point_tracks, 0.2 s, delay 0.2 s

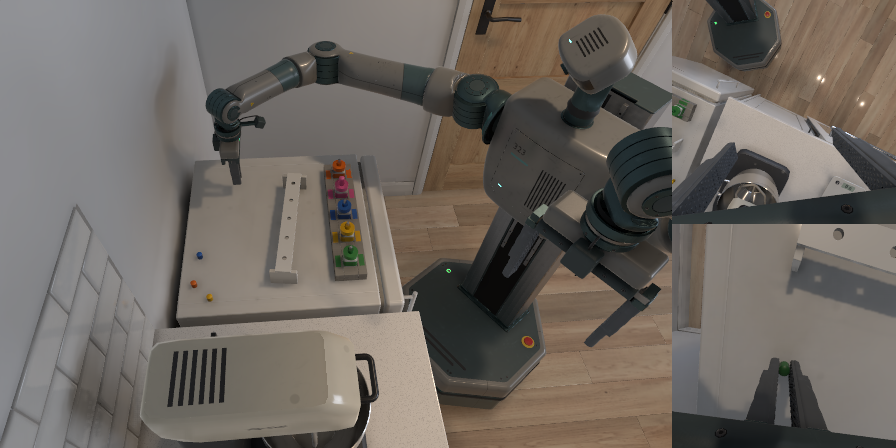R -289 -135 1393, -4 61 79, 10 79 -60, 14. L 304 108 673, -3 61 79, 64 62 -45, 128. Base. Camera 1940, 3 -61 -79
0: (230.5, 146.3, 1.298)
1: (236.1, 172.4, 1.403)
2: (235.8, 180.9, 1.383)
10: (589.3, 251.7, 0.578)
11: (597.3, 338.0, 0.639)
12: (508.6, 264.6, 0.707)
base: (0.000, 0.000, 0.000)

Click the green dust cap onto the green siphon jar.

0: (257.5, 156.1, 1.234)
1: (261.7, 183.7, 1.337)
2: (261.8, 190.8, 1.321)
10: (589.2, 251.8, 0.578)
11: (597.0, 338.1, 0.639)
12: (508.4, 264.7, 0.706)
